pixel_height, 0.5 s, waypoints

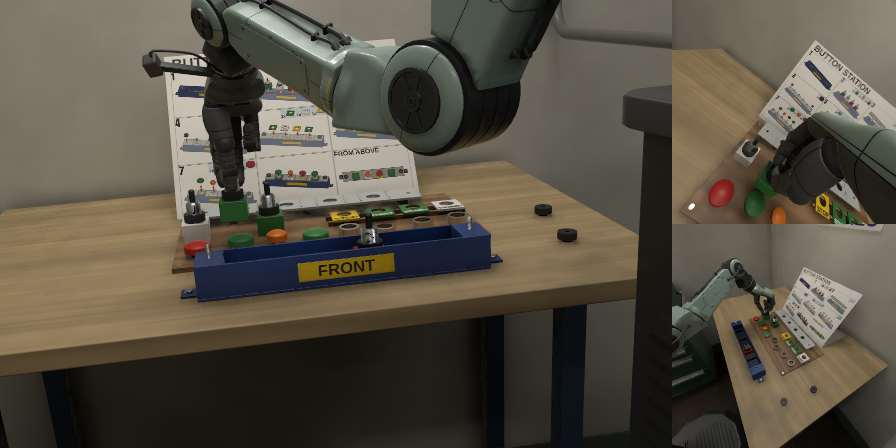R -169 231 1023, -1 100 1, -15 -1 99, 12, tips 20 39 148, 31 70 150, 8 70 150, -13 49 73. Base. Camera 331, -2 29 96, 100 7 0

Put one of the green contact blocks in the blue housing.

R241183115499501499488t501518494i498491497m500491496r500502495 B500500500
